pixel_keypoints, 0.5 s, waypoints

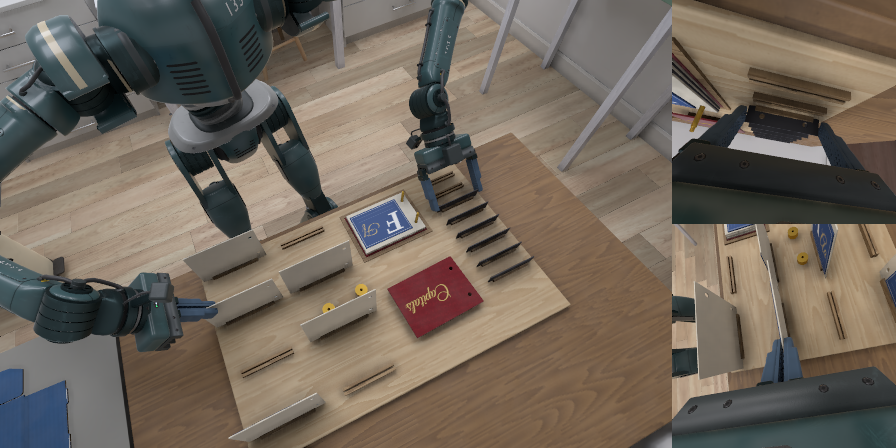R -224 150 630, 57 18 80, 42 77 -47, 3. L 262 -62 786, 36 90 26, 90 -40 15, 99. Base. Camera 700, -8 -50 -86

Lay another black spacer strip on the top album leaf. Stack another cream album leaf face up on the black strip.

R262605315348590349351605354 L609352418640421452600453428 B500500500
